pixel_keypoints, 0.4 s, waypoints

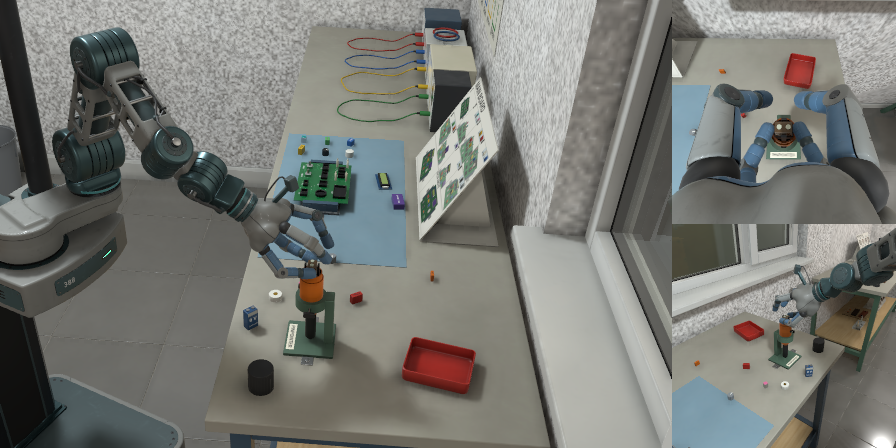R -37 63 1429, 77 56 31, -49 83 -27, 45, tips 0 -33 158, 32 0 157, 0 31 157, -33 0 158. Camera 1059, 4 -83 -56

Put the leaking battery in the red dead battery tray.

R429495500486531499473565501t500507498i490500496m500490497r511500497
